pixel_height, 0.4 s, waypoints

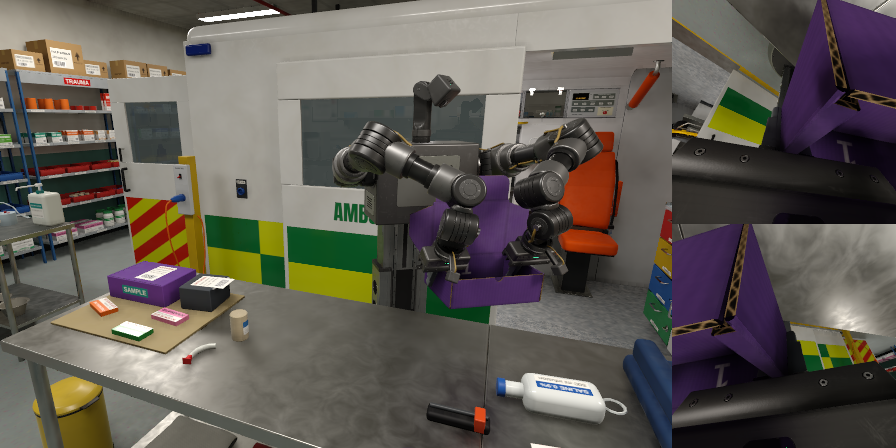R 253 410 950, -9 85 52, -99 0 -17, 10. L 479 412 989, -8 85 51, -99 0 -17, 9. Base. Camera 586, 0 26 97, 100 1 0

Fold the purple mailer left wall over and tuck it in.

R433280177499501500499 L512274175500500499499 B500500645
